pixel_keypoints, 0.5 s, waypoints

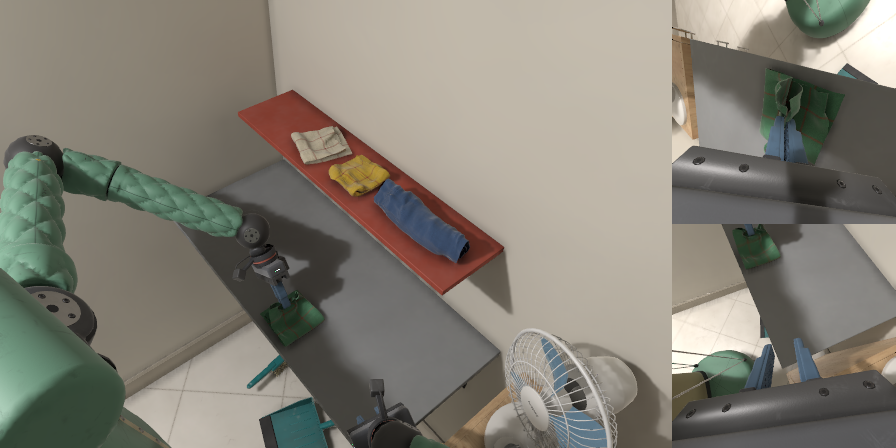R 67 377 1009, -15 12 98, 90 -40 18, 29. L -133 202 1339, 35 89 29, -51 -8 86, 3. Base. Camera 1164, 0 -69 -72

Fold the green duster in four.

R548813500 L426555523444615512447615517 B500500500
